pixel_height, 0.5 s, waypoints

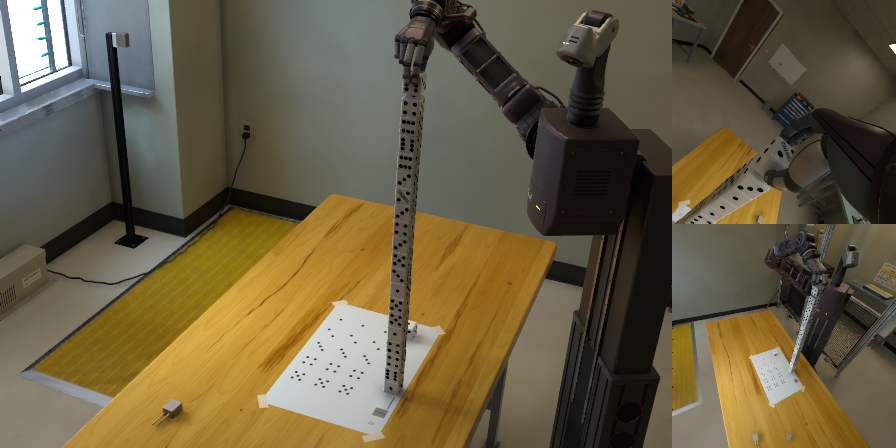R 162 514 1564, -11 96 -25, -37 -28 -89, 34, tips 13 15 104, 20 61 106, 5 61 106, -9 36 47, -18 35 43. Base. Camera 1261, 1 47 88, 100 -2 0

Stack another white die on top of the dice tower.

R414082738504501498485t501516497i499493499m500493498r500499500l500500500 B500500500
